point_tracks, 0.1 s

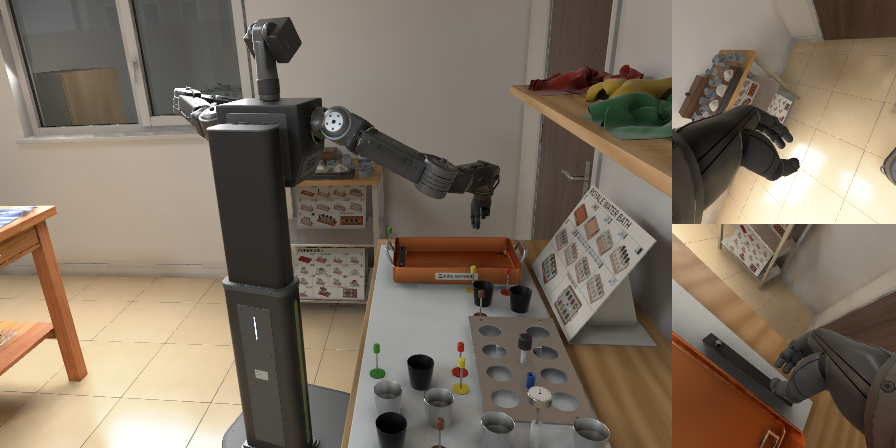R 469 6 1678, 4 99 10, 13 -10 99, 14, tips 13 27 103, 20 53 104, 5 54 104, -8 33 55, -18 33 50. L -227 -254 2023, -15 98 12, -56 2 -83, 21, tips 13 -22 104, 20 -56 106, 5 -56 105, -8 -33 56, -18 -33 50. Base. Camera 709, -6 -94 -35
0: (475.6, 188.9, 1.666)
1: (476.6, 225.5, 1.662)
2: (475.1, 224.4, 1.695)
3: (0.013, 0.027, 0.103)
4: (0.020, 0.053, 0.104)
5: (0.005, 0.054, 0.104)
6: (-0.008, 0.033, 0.055)
7: (-0.018, 0.033, 0.050)
10: (282.4, 129.8, 2.008)
11: (275.0, 159.4, 2.006)
12: (281.7, 160.3, 2.040)
13: (0.013, -0.022, 0.104)
14: (0.020, -0.056, 0.106)
15: (0.005, -0.056, 0.105)
16: (-0.008, -0.033, 0.056)
17: (-0.018, -0.033, 0.050)
base: (0.000, 0.000, 0.000)

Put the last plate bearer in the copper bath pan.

0: (470.2, 189.7, 1.666)
1: (470.7, 226.2, 1.664)
2: (469.7, 225.5, 1.688)
3: (0.014, 0.038, 0.100)
4: (0.019, 0.048, 0.103)
5: (0.005, 0.049, 0.103)
6: (-0.008, 0.034, 0.054)
7: (-0.017, 0.033, 0.049)
10: (282.4, 129.8, 2.008)
11: (274.9, 159.4, 2.006)
12: (281.7, 160.2, 2.040)
14: (0.020, -0.056, 0.105)
16: (-0.009, -0.034, 0.056)
17: (-0.017, -0.033, 0.050)
